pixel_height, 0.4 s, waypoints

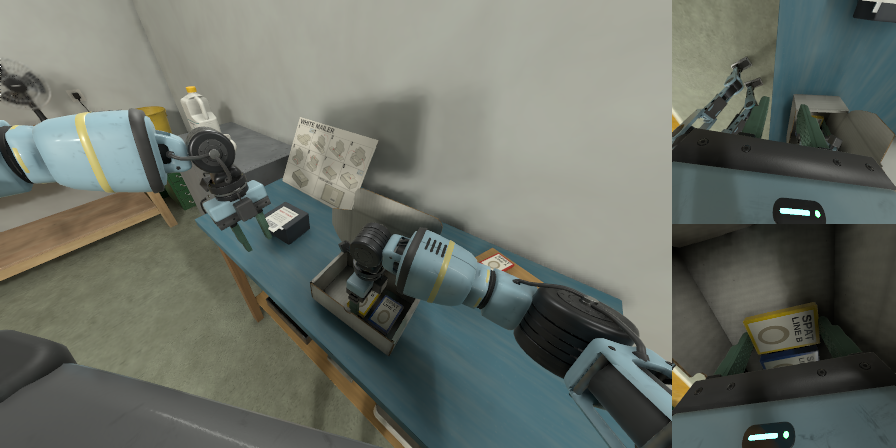R 78 543 325, 3 100 2, 62 -4 79, 89. L -179 361 362, 18 98 -7, 72 -8 69, 40. Base. Camera 563, 0 66 75, 100 0 0

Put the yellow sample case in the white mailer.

R364297017501500499511 L256238202 B500500500
